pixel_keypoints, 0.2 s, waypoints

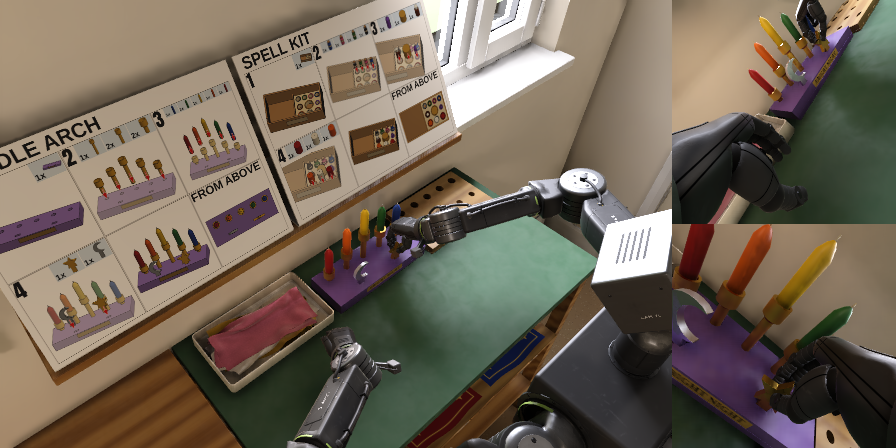R 151 59 1365, -11 63 77, -65 -63 43, 4, tips 12 33 103, 20 49 105, 5 49 105, -9 36 47, -19 36 42. L 19 274 1157, -4 57 82, 23 81 -55, 38, tips 13 -14 105, 18 -64 105, 3 -64 105, -10 -65 102, -23 -67 92. Base. Camera 1091, 0 -70 -72

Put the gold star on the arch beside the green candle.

R570490502562540503557534501t501511495i499494498m500495497r500500500l500500500 L511658500511714499505672502t500500500i500500500m500500500r500501500l500500500 B500500500
